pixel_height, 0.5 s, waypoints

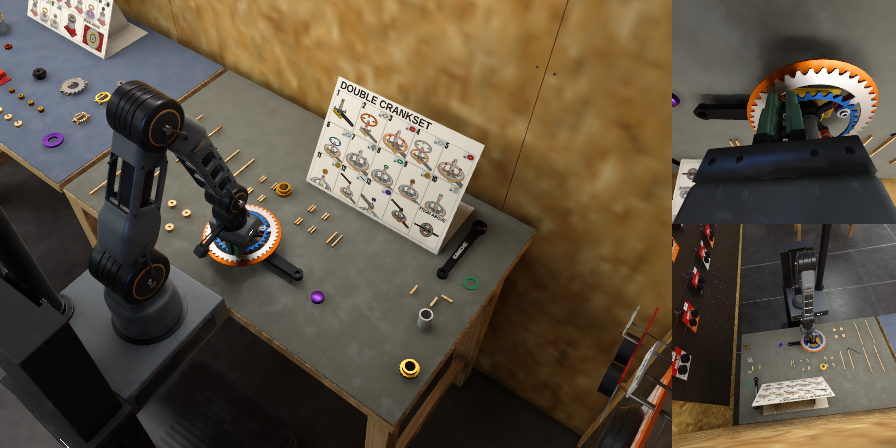R -235 1199 900, 1 100 0, -89 1 45, 8. Base. Camera 1273, 0 78 63, 100 0 0

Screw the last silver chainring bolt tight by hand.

R240247075500446500515 B500500500
